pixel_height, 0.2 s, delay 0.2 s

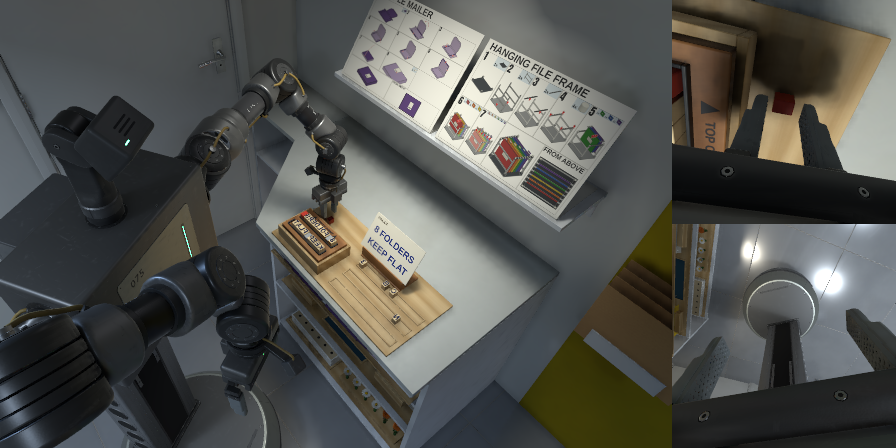R -111 789 373, 0 100 0, -33 0 -94, 110. L 13 1165 1137, 0 100 0, 78 0 62, 31. Camera 1223, 2 73 68, 100 -3 0

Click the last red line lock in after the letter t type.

R256375433 L329215038500499500500
